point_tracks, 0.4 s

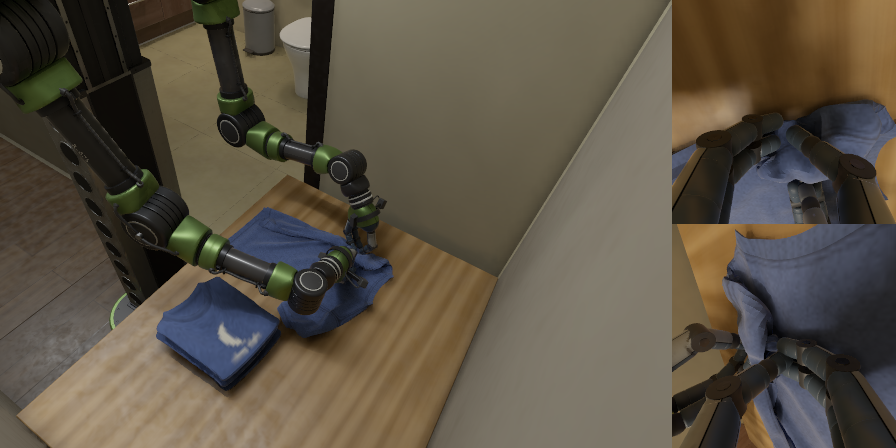R 34 109 1106, 27 13 95, -48 88 2, 0, tips 0 0 144, 12 2 146, -12 3 146. L 64 64 1155, -5 74 67, 66 52 -54, 3, tips 0 11 145, 12 -10 147, -12 -10 147. Base. Camera 903, 9 -68 -73
0: (335.8, 263.3, 0.991)
1: (350.1, 261.8, 1.105)
2: (346.4, 268.6, 1.106)
3: (0.000, 0.000, 0.144)
4: (0.012, 0.002, 0.146)
5: (-0.012, 0.003, 0.146)
10: (362.9, 212.9, 1.075)
11: (361.8, 249.1, 1.149)
12: (355.8, 244.4, 1.161)
13: (0.000, 0.011, 0.145)
14: (0.012, -0.010, 0.147)
15: (-0.012, -0.010, 0.147)
base: (0.000, 0.000, 0.000)

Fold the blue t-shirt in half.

0: (331.2, 268.3, 0.979)
1: (346.1, 266.3, 1.094)
2: (342.3, 273.1, 1.094)
3: (0.000, 0.016, 0.134)
4: (0.012, -0.012, 0.139)
5: (-0.012, -0.011, 0.139)
10: (362.8, 213.2, 1.076)
11: (362.0, 249.5, 1.149)
12: (355.6, 244.4, 1.162)
15: (-0.012, -0.012, 0.147)
